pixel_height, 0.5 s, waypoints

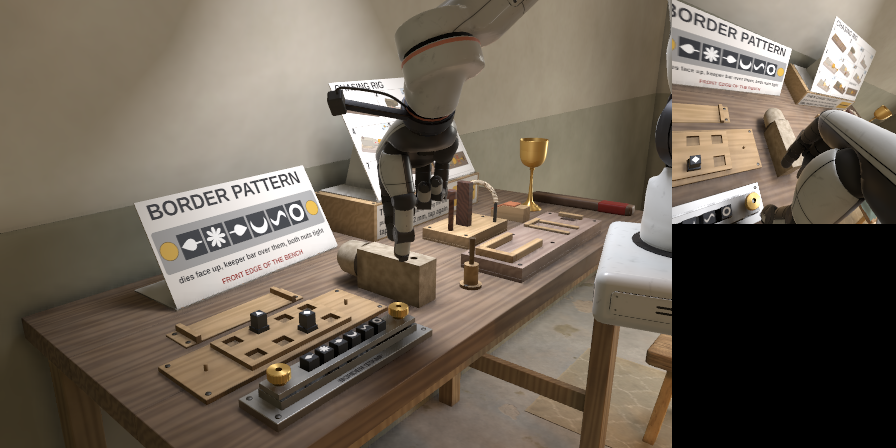R 82 253 772, -1 100 0, -4 0 100, 38, tips 21 25 176, 21 107 178, 9 62 105, -14 57 94, -30 55 85. Base. Camera 413, -1 29 96, 100 3 0

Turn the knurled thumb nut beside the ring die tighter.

done
